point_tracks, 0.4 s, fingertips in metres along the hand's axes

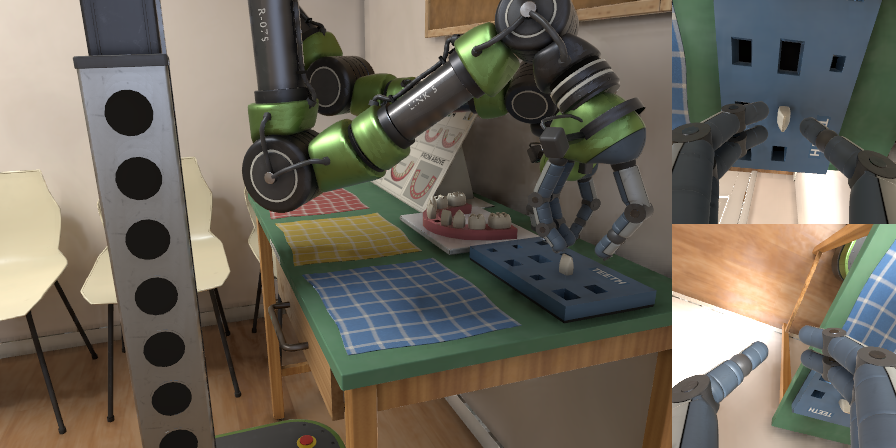R 266 17 563, 4 95 30, -67 -20 72, 27, tips 0 -22 145, 12 21 146, -12 22 146. L 360 12 835, 3 95 31, 96 -12 27, 26, tips 0 22 146, 12 -21 147, -12 -21 147. Base. Camera 1147, -4 -95 -30
0: (594.8, 126.3, 0.527)
1: (604.8, 243.8, 0.546)
2: (561.3, 234.3, 0.580)
3 thumb: (0.000, -0.022, 0.145)
4 index: (0.012, 0.021, 0.146)
5 middle: (-0.012, 0.022, 0.146)
10: (569.0, 155.7, 0.798)
11: (573.4, 228.6, 0.841)
12: (548.8, 232.1, 0.829)
13 thumb: (0.000, 0.022, 0.146)
14 index: (0.012, -0.021, 0.147)
15 middle: (-0.012, -0.021, 0.147)
base: (0.000, 0.000, 0.000)

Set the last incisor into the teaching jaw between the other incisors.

0: (594.6, 126.2, 0.528)
1: (604.6, 243.7, 0.547)
2: (561.2, 234.1, 0.580)
10: (575.1, 161.7, 0.787)
11: (580.2, 235.3, 0.829)
12: (554.8, 239.0, 0.817)
13 thumb: (0.000, 0.023, 0.146)
